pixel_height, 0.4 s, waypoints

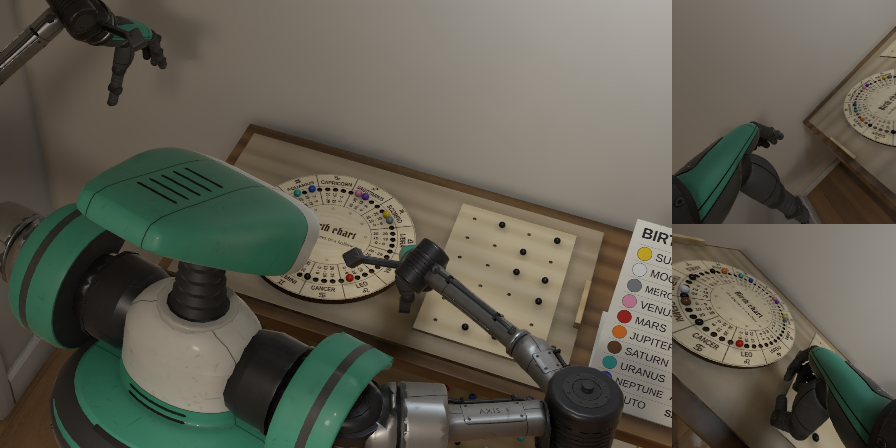R 185 1366 1162, 0 100 1, 15 -1 99, 11, tips 17 28 107, 18 65 108, 6 43 74, -9 40 66, -21 39 59. L -262 1128 1394, 0 100 0, -53 0 -85, 96, tips 15 12 123, 21 -106 124, 4 -106 125, -13 -107 122, -28 -104 102. Base. Camera 1414, 4 72 69, 100 -5 0

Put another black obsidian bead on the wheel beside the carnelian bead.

R465318036500493500501t500500500i500499500m500500500r500500499l501500500 L136079286500500500500 B500500500
